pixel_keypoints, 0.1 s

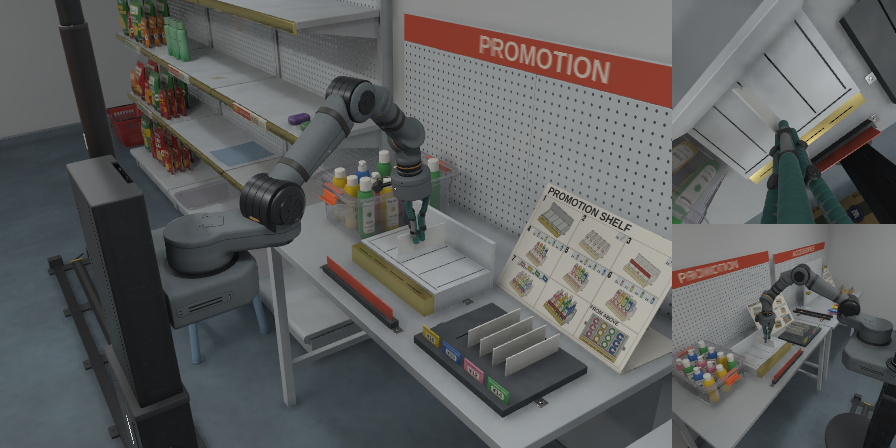R 217 35 1738, 16 85 51, 51 37 -78, 7. Base. Camera 944, -5 -89 -45

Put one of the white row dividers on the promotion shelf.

R566449526568504524572508527 B500500500
